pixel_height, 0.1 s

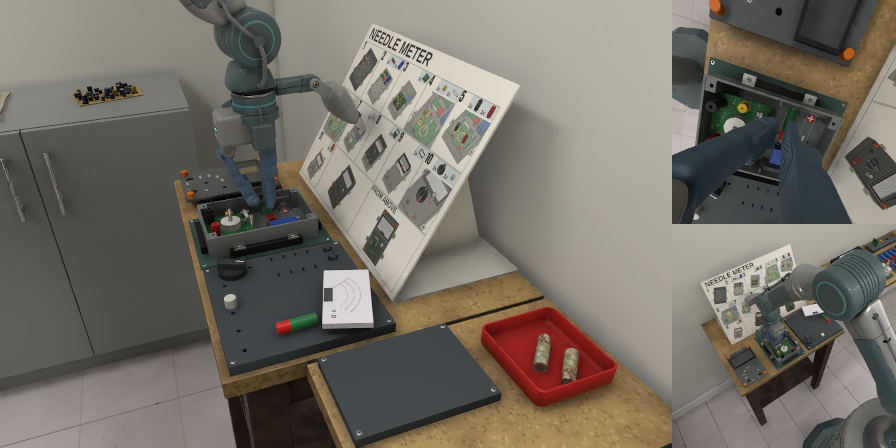R -124 397 768, 0 100 0, 93 0 36, 9. Base. Camera 431, -1 50 86, 100 3 0

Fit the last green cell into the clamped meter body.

R264194044503485499510 B500500500
